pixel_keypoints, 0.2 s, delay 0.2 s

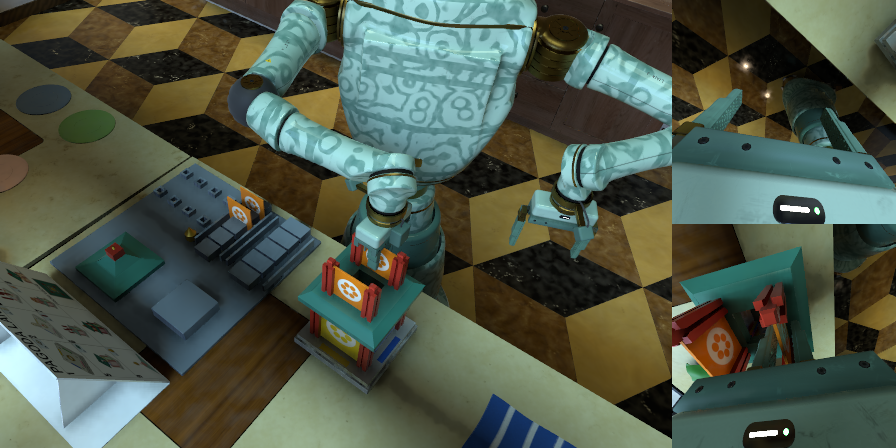R 79 64 999, -4 67 74, 61 -57 55, 21. L 414 41 1054, -5 66 75, -97 -20 11, 110. Base. Camera 1009, 5 -67 -74

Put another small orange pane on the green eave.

R550469477
